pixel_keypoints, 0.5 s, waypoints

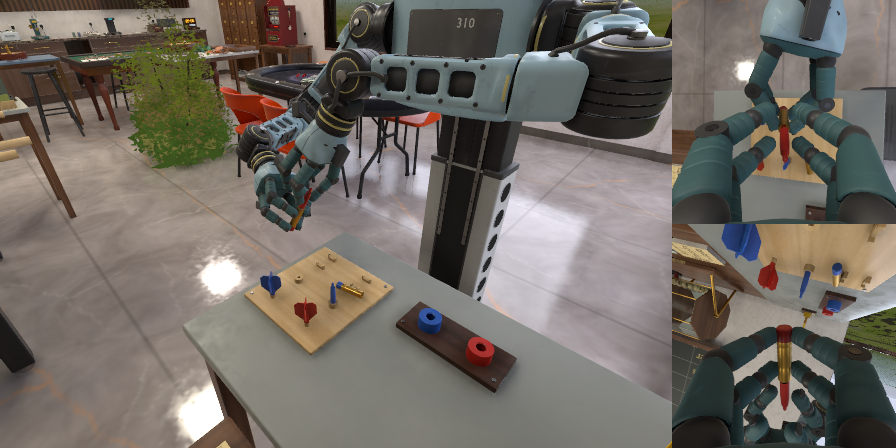R -78 -11 664, 45 73 -50, 78 -6 62, 8, tips 19 -11 131, 19 12 130, -19 12 130, -19 -11 130. L -61 -62 633, -41 68 61, 69 -21 70, 14, tips 19 15 132, 19 -15 132, -19 -16 131, -19 16 131. Base. Camera 487, -2 -85 -53

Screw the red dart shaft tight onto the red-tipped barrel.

R435426500454490503462489496t500514494i500475486m500476487r500523487 L488373469458445473465469473t500499500i500500500m500500500r500500500 B500500500
